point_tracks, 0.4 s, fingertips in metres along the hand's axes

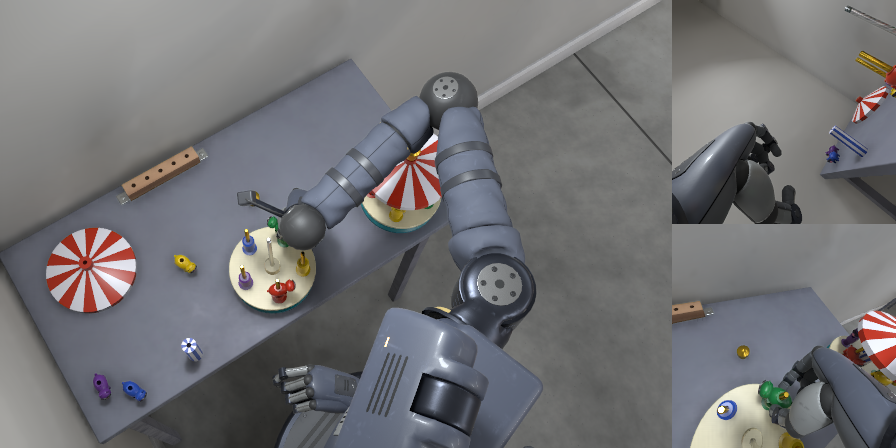R -97 3 1378, -33 44 84, 32 -78 54, 10, tips 15 28 124, 15 62 125, 6 45 63, -10 43 56, -22 42 51. L -88 290 1262, -81 34 48, 59 50 64, 25, tips 16 -19 107, 17 -75 107, 6 -43 74, -10 -40 66, -21 -39 59. Base. Camera 2216, 4 -35 -94
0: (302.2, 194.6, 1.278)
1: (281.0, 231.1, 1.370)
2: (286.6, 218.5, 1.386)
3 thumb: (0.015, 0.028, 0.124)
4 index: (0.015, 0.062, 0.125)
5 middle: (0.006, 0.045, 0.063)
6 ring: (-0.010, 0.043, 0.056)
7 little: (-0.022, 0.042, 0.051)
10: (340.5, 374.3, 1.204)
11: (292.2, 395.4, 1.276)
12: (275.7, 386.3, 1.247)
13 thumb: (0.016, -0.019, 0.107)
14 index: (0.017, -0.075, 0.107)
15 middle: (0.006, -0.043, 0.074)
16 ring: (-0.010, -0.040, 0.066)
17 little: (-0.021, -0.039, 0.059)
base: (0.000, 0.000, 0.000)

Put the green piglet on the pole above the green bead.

0: (302.3, 200.0, 1.301)
1: (282.3, 233.4, 1.396)
2: (286.0, 225.2, 1.407)
3 thumb: (0.015, 0.032, 0.123)
4 index: (0.016, 0.058, 0.124)
6 ring: (-0.011, 0.042, 0.056)
7 little: (-0.021, 0.041, 0.052)
10: (340.5, 374.3, 1.204)
11: (292.2, 395.4, 1.276)
12: (275.8, 386.4, 1.247)
13 thumb: (0.016, -0.020, 0.107)
14 index: (0.017, -0.074, 0.107)
15 middle: (0.006, -0.044, 0.074)
